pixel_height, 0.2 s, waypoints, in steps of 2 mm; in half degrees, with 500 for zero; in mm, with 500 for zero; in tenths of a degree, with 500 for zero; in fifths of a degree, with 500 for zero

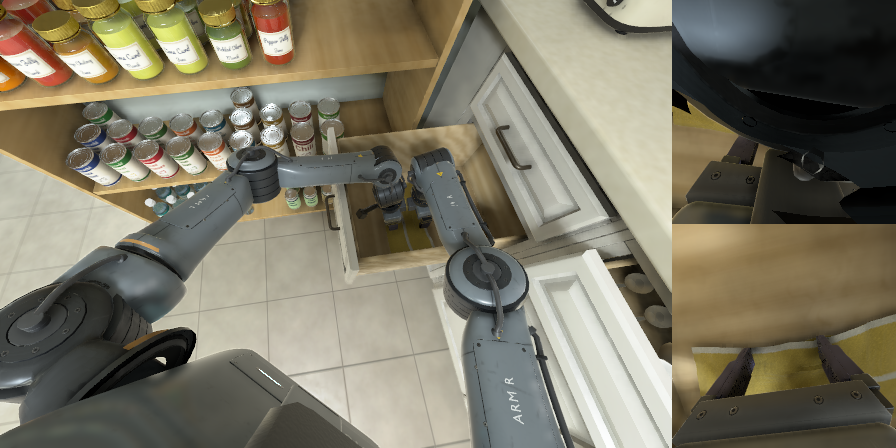R 291 711 318, 24 97 3, 13 0 -99, 87. L 190 711 298, 26 96 3, 12 0 -99, 60. Base. Head 31 69. Camera 1179, 0 93 36, 100 0 0

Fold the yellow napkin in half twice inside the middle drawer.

R420212239500500500501 L390218233500500501501 B500501500
